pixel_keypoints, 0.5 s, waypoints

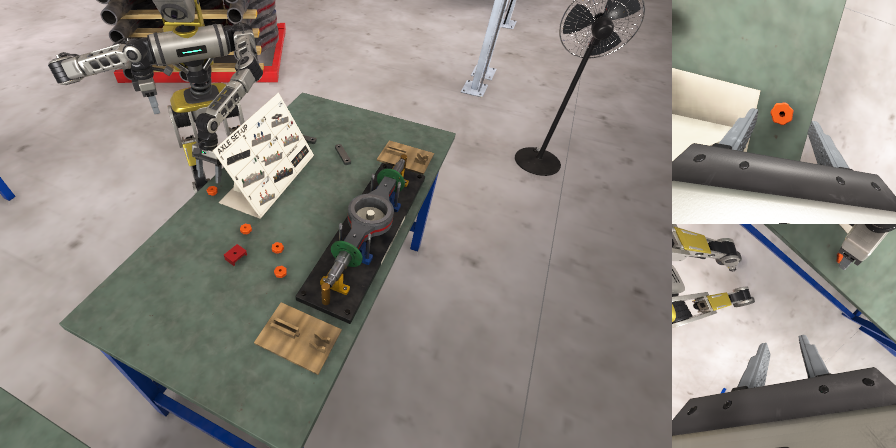R -661 -429 1494, -1 68 74, 39 68 -62, 41. L -482 -180 1553, -13 84 53, -91 -31 27, 71. Base. Camera 1933, 1 -68 -74

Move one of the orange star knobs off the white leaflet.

R309278500 L375405531367443528386452531 B500500500
